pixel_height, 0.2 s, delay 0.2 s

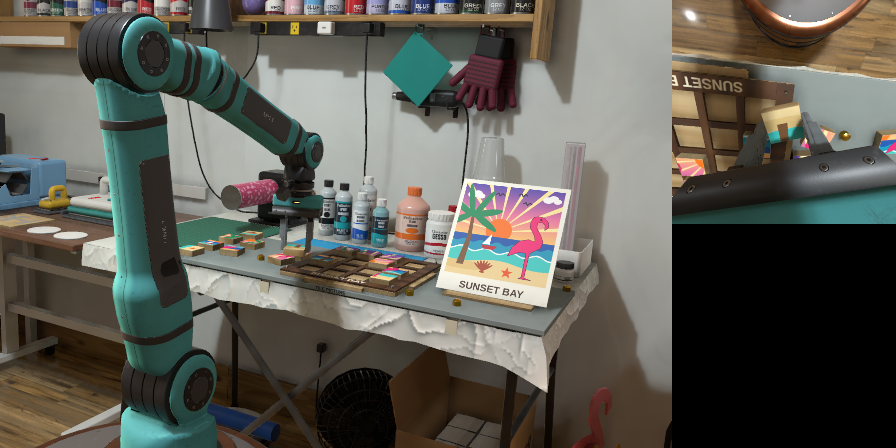R -76 361 1576, -1 100 1, -99 -2 15, 47. Camera 440, 1 19 98, 100 -5 0

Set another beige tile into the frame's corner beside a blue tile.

R311254062499538499491
